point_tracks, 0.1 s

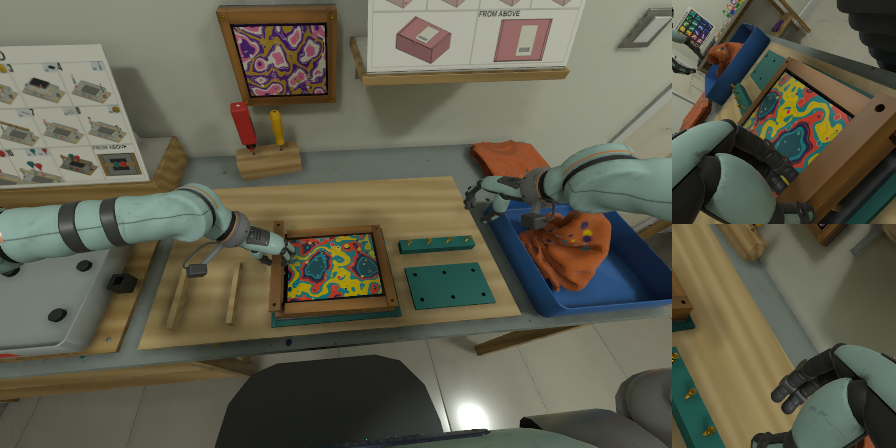R 297 -26 518, -1 57 82, -42 -75 52, 28, tips 12 19 105, 18 60 105, 3 59 106. L -126 79 527, -1 53 85, -100 6 -4, 17, tips 13 -24 105, 18 -53 105, 3 -54 105. Base. Camera 572, 1 -58 -82
0: (510.2, 167.2, 0.420)
1: (484.8, 219.1, 0.506)
2: (468.5, 202.5, 0.531)
3: (0.012, 0.019, 0.105)
4: (0.018, 0.060, 0.105)
5: (0.003, 0.059, 0.106)
10: (261.9, 232.4, 0.425)
11: (266.9, 260.8, 0.526)
12: (284.5, 259.7, 0.528)
13: (0.013, -0.024, 0.105)
14: (0.018, -0.053, 0.105)
15: (0.003, -0.054, 0.105)
base: (0.000, 0.000, 0.000)

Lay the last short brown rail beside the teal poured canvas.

0: (510.4, 167.2, 0.420)
1: (485.0, 219.1, 0.506)
2: (468.6, 202.5, 0.531)
3: (0.013, 0.019, 0.105)
4: (0.018, 0.059, 0.105)
5: (0.003, 0.060, 0.105)
10: (262.1, 234.1, 0.427)
11: (270.7, 261.1, 0.529)
12: (281.2, 260.5, 0.530)
13: (0.014, -0.040, 0.100)
14: (0.017, -0.043, 0.102)
15: (0.003, -0.048, 0.103)
